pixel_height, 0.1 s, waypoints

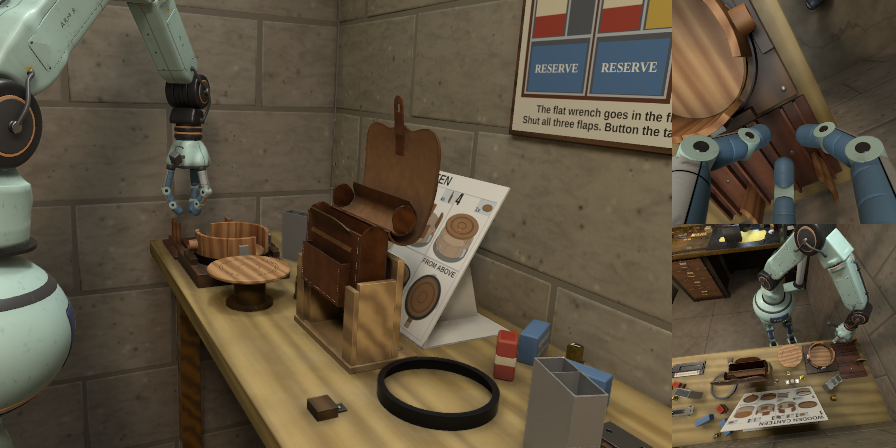R -313 270 1252, 1 100 -5, -84 3 54, 26, tips 0 -21 147, 18 10 147, -18 11 147. Base. Camera 377, 1 23 97, 100 -4 0

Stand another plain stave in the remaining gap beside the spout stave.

R181203107502450502499t500500500i500500500m500500500 B499500500
